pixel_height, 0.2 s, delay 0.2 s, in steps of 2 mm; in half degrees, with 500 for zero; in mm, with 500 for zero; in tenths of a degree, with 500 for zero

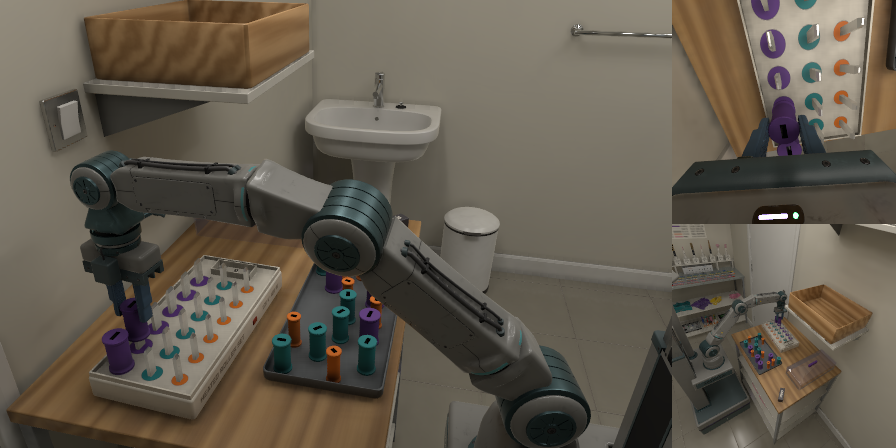R -319 510 671, 0 100 0, 94 0 -34, 37. Base. Camera 1450, 0 46 89, 100 -1 0

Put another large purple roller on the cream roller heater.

R135321458500500500494 B500500500
